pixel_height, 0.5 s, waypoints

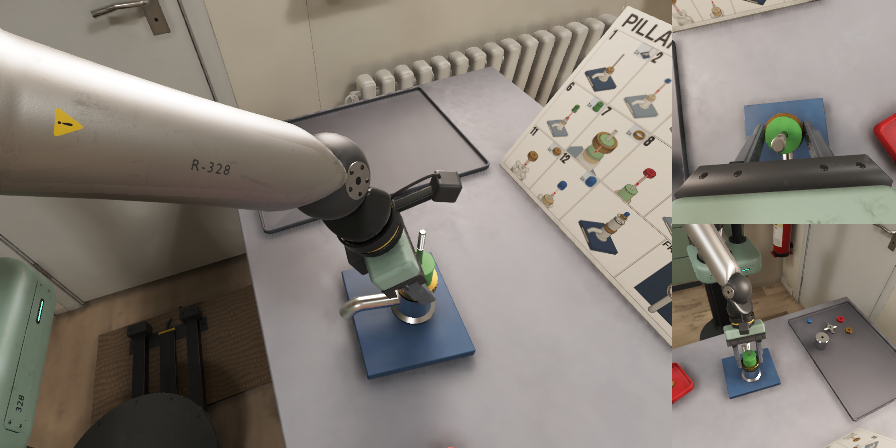R 68 432 269, 43 90 8, 18 0 -98, 54. Base. Camera 530, -7 76 64, 100 9 0

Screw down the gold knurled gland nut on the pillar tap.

R415275097500622500490 B500500500
